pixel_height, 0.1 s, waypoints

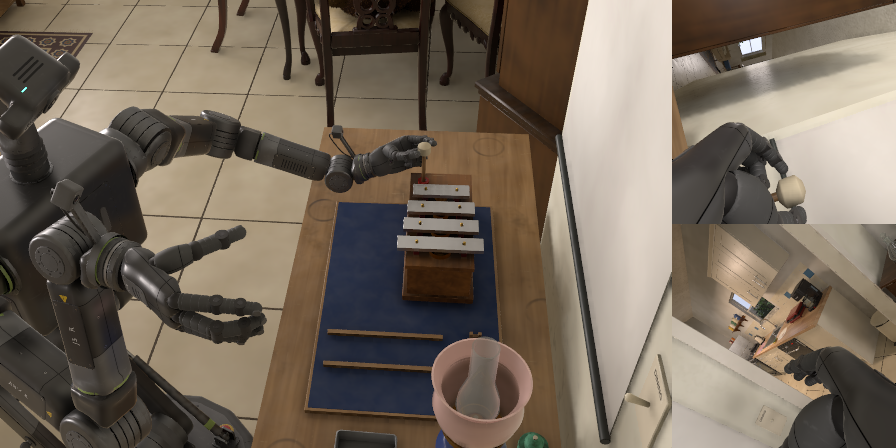R -131 603 571, 97 -2 23, 23 7 -97, 96, tips 15 -12 123, 21 106 124, 4 106 125, -13 107 122, -28 104 102. L 148 1023 1326, 61 -46 -65, -73 1 -69, 24, tips 15 -20 124, 15 -73 125, 6 -44 69, -10 -40 61, -22 -40 55. Base. Camera 1233, -3 68 73, 100 5 0

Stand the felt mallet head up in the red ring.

R242270630500500500500 L423148209500500500501t500500500i500500500m500501504r500500502l500500502 B500500500
